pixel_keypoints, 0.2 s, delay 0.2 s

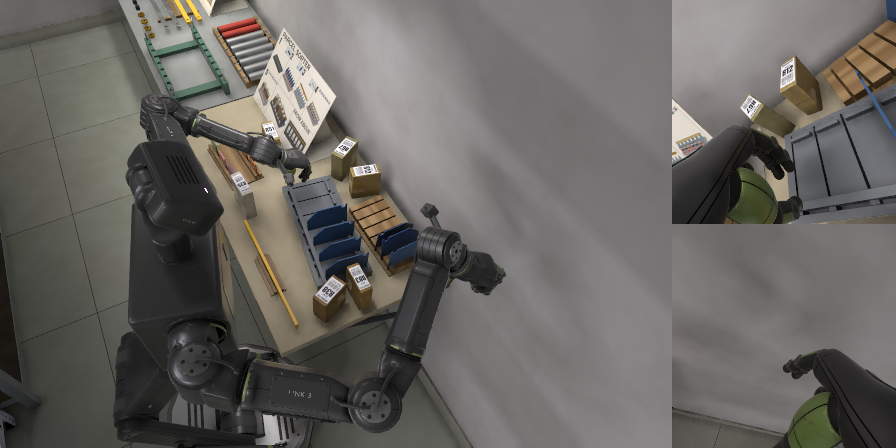R 281 128 1089, -2 59 81, 98 -16 14, 96, tips 15 -12 123, 23 106 124, 6 106 125, -10 40 66, -21 39 60. L -122 -137 1576, -9 52 85, -80 47 -37, 26, tips 15 -26 124, 24 -67 125, 7 -67 125, -10 -40 66, -21 -39 59. Base. Camera 1326, 1 -59 -81

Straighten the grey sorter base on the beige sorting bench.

R642542500t500500500i500500500m500500500r500500500l501500500 L453402534449442533460438527t500501500i500500500r500500500l500500499 B500500500
